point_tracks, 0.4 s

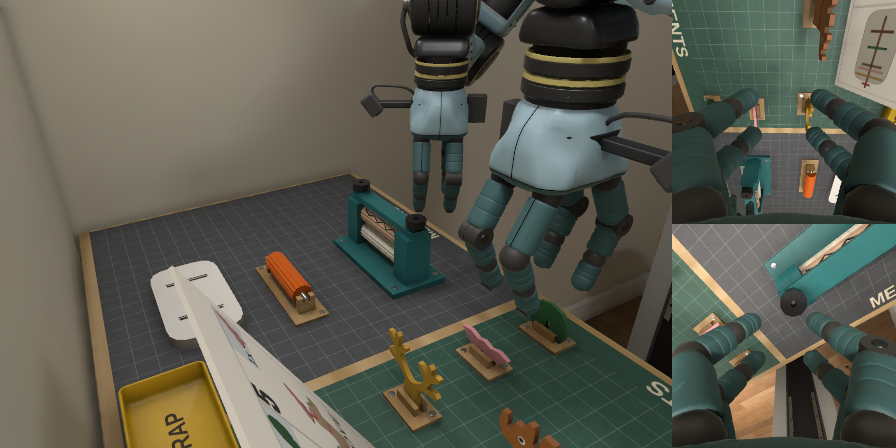R 124 -41 634, 4 89 46, 13 -46 88, 35, tips 19 -26 131, 19 25 131, -19 25 131, -19 -25 131. L 153 38 379, 4 89 46, -89 24 -40, 40, tips 19 28 131, 19 -28 131, -19 -28 131, -19 28 131. Base. Camera 411, -3 -89 -46
0: (438.6, 96.2, 0.578)
1: (433.7, 200.1, 0.610)
2: (432.0, 182.5, 0.658)
3: (0.019, -0.026, 0.131)
4: (0.019, 0.025, 0.131)
5: (-0.019, 0.025, 0.131)
6: (-0.019, -0.025, 0.131)
10: (564.3, 117.2, 0.324)
11: (507.0, 284.0, 0.368)
12: (564.4, 261.6, 0.391)
13: (0.019, 0.028, 0.131)
14: (0.019, -0.028, 0.131)
15: (-0.019, -0.028, 0.131)
16: (-0.019, 0.028, 0.131)
base: (0.000, 0.000, 0.000)

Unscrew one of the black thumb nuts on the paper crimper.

0: (438.3, 99.0, 0.579)
1: (433.4, 202.7, 0.611)
2: (431.8, 184.8, 0.659)
3: (0.019, -0.025, 0.131)
4: (0.019, 0.026, 0.131)
5: (-0.019, 0.026, 0.131)
10: (563.2, 121.5, 0.325)
11: (506.3, 287.2, 0.369)
12: (563.5, 264.8, 0.393)
